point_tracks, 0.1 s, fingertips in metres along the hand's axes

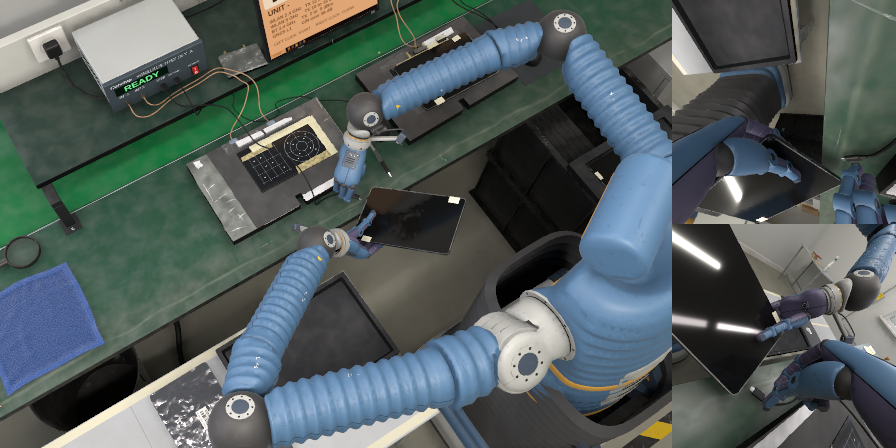R 39 -86 1842, -3 39 92, -36 86 -37, 4, tips 17 28 144, 15 59 142, 6 34 81, -9 31 70. L 87 -15 1805, 50 -64 58, -36 -76 -54, 1, tips 12 -36 145, 24 -52 141, 11 -53 145, -10 -59 140. Camera 1678, 4 -41 -91
0: (353.3, 166.7, 1.732)
1: (352.4, 184.6, 1.847)
2: (349.1, 192.7, 1.838)
3 thumb: (0.017, 0.028, 0.144)
4 index: (0.015, 0.059, 0.142)
5 middle: (0.006, 0.034, 0.081)
6 ring: (-0.009, 0.031, 0.070)
10: (346.4, 249.4, 1.735)
11: (368.9, 213.6, 1.799)
12: (371.8, 220.3, 1.810)
13 thumb: (0.012, -0.036, 0.145)
14 index: (0.024, -0.052, 0.141)
15 middle: (0.011, -0.053, 0.145)
16 ring: (-0.010, -0.059, 0.140)

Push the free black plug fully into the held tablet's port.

0: (353.2, 166.8, 1.733)
1: (352.3, 184.8, 1.848)
2: (349.0, 192.8, 1.839)
3 thumb: (0.015, 0.024, 0.143)
5 middle: (0.006, 0.034, 0.083)
10: (345.2, 249.4, 1.735)
11: (367.9, 213.8, 1.799)
12: (370.7, 220.0, 1.810)
13 thumb: (0.023, -0.079, 0.134)
14 index: (0.021, -0.041, 0.136)
15 middle: (0.004, -0.029, 0.130)
16 ring: (-0.010, -0.043, 0.133)
